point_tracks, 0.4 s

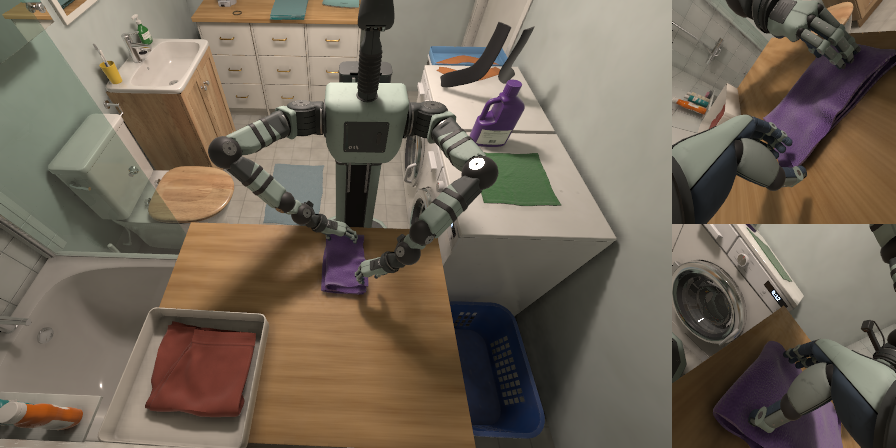R 20 51 1152, 20 58 79, 98 -9 -19, 81, tips 14 -6 103, 18 88 105, 3 90 105, -10 90 102. L 111 172 1040, 2 59 81, 100 2 -4, 31, tips 13 -17 105, 18 -61 106, 3 -61 105, -10 -61 103. Base. Camera 1821, 0 -58 -81
0: (333.6, 217.5, 1.058)
1: (327.0, 238.0, 1.162)
2: (353.9, 235.9, 1.143)
3: (0.014, -0.006, 0.103)
4: (0.018, 0.088, 0.105)
5: (0.003, 0.090, 0.105)
6: (-0.010, 0.090, 0.102)
10: (370.9, 256.9, 0.943)
11: (376.2, 275.2, 1.039)
12: (360.7, 274.8, 1.041)
13: (0.013, -0.017, 0.105)
14: (0.018, -0.061, 0.106)
15: (0.003, -0.061, 0.105)
16: (-0.010, -0.061, 0.103)
base: (0.000, 0.000, 0.000)

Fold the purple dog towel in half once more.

0: (331.9, 217.4, 1.057)
1: (326.9, 238.1, 1.162)
2: (353.7, 235.3, 1.139)
3: (0.013, -0.006, 0.103)
4: (0.018, 0.090, 0.104)
5: (0.004, 0.090, 0.105)
10: (365.5, 256.1, 0.956)
11: (373.0, 274.2, 1.051)
12: (357.7, 273.9, 1.056)
14: (0.018, -0.062, 0.106)
